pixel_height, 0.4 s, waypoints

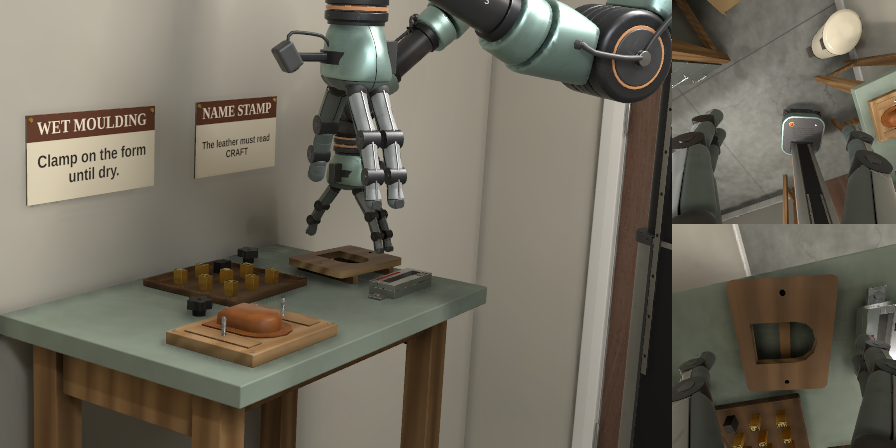R 37 410 1874, 0 100 -1, 74 0 -68, 126, tips 0 -84 140, 12 83 141, -12 83 142. L 20 174 1063, 0 100 0, -43 0 90, 126, tips 0 75 145, 12 -74 147, -12 -74 147. Base. Camera 469, 1 20 98, 100 -5 0

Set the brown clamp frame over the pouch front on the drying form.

R345254031t500506504i500493504m500492504 L348178295 B500500500
